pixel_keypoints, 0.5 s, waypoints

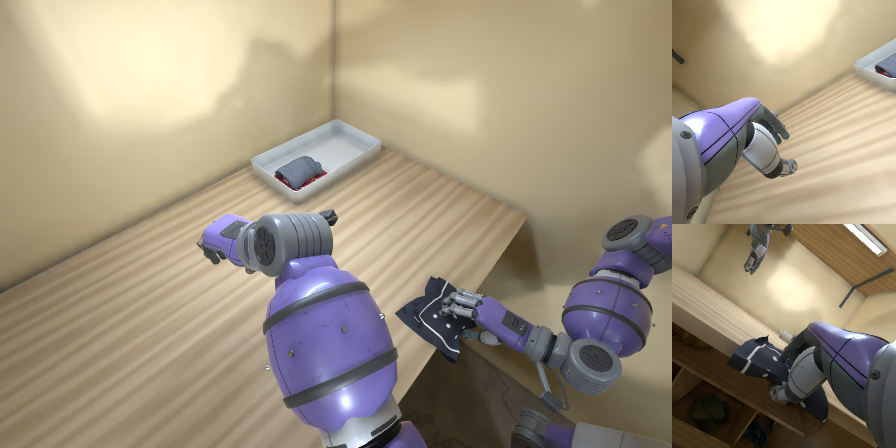R 245 203 637, -51 23 83, -58 -80 -13, 41, tips 15 18 125, 21 73 125, 4 75 125, -12 74 121. L -166 59 521, -23 56 80, 79 59 -18, 35, tips 15 -22 124, 21 -72 125, 4 -72 125, -12 -72 121. Base. Camera 596, 2 -69 -72

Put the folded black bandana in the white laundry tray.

R675648487623656488612631490t500507499i500492500m500492500r500491500 L401491502415567500390535502t500500500m500500500r500500500 B501500500
